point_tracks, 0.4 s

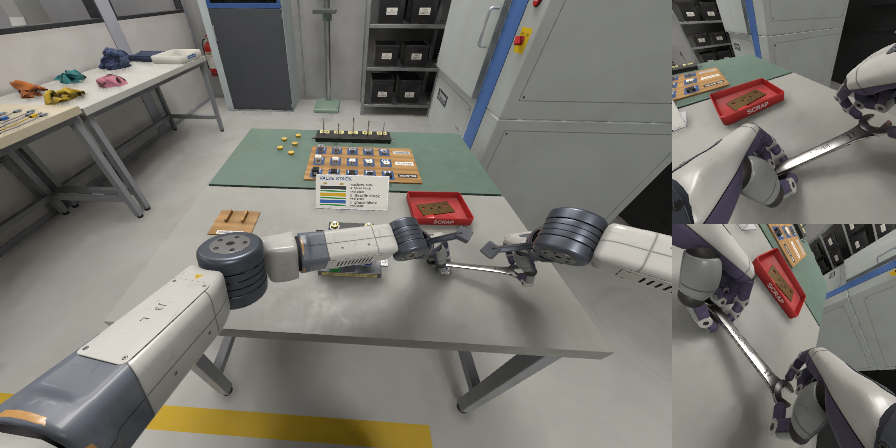R 417 111 577, 31 78 54, 12 -60 79, 21, tips 17 22 107, 17 71 108, 6 45 63, -10 43 56, -22 42 51. L 287 109 648, 50 75 43, -36 63 -69, 6, tips 18 -31 123, 17 -59 123, 7 -44 72, -10 -40 64, -21 -39 58. Base. Head -2 43. Camera 533, 0 -73 -68
0: (520.3, 231.4, 0.512)
1: (519.7, 277.8, 0.561)
2: (511.8, 264.5, 0.594)
3: (0.017, 0.022, 0.107)
4: (0.017, 0.071, 0.108)
5: (0.006, 0.045, 0.063)
6: (-0.010, 0.043, 0.056)
7: (-0.022, 0.042, 0.051)
10: (430.1, 230.8, 0.597)
11: (445.6, 268.9, 0.639)
12: (446.2, 261.5, 0.657)
13: (0.018, -0.031, 0.123)
14: (0.017, -0.059, 0.123)
15: (0.007, -0.044, 0.072)
16: (-0.010, -0.040, 0.064)
17: (-0.021, -0.039, 0.058)
base: (0.000, 0.000, 0.000)
head: (-0.043, 0.749)

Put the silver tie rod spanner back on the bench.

0: (526.4, 240.1, 0.520)
1: (515.8, 281.7, 0.582)
2: (511.1, 273.0, 0.602)
3: (0.018, 0.039, 0.101)
4: (0.020, 0.055, 0.101)
6: (-0.011, 0.043, 0.056)
10: (431.4, 227.8, 0.590)
11: (446.5, 269.1, 0.627)
12: (447.5, 256.8, 0.656)
13: (0.014, -0.018, 0.125)
14: (0.014, -0.073, 0.126)
15: (0.006, -0.043, 0.073)
16: (-0.010, -0.040, 0.065)
17: (-0.021, -0.039, 0.059)
